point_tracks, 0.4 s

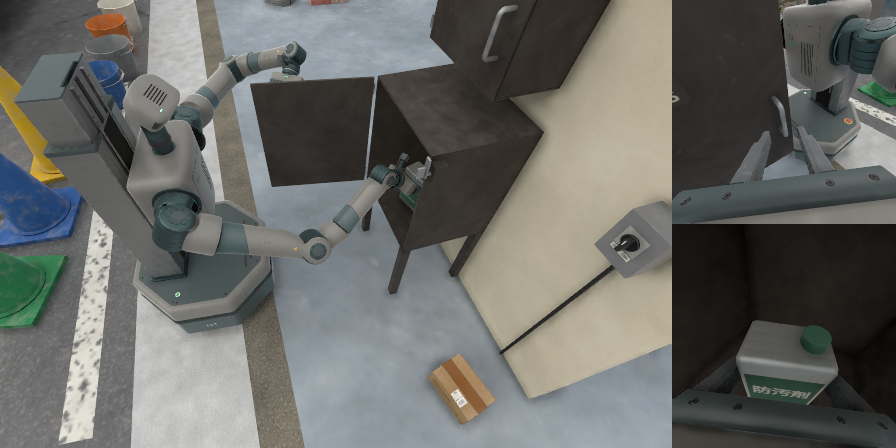R 339 -165 1379, 69 -1 73, 54 68 -50, 110. L -230 -429 1373, -26 96 -1, -95 -26 18, 50. Camera 1522, 1 -60 -80
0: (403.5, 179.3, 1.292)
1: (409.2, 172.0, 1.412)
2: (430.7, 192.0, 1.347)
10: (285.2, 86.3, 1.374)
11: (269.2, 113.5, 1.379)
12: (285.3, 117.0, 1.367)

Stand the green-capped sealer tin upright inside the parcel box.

0: (403.8, 181.6, 1.307)
1: (410.3, 174.9, 1.424)
2: (429.9, 193.3, 1.364)
10: (285.0, 86.2, 1.373)
11: (269.1, 113.4, 1.379)
12: (285.1, 117.0, 1.366)
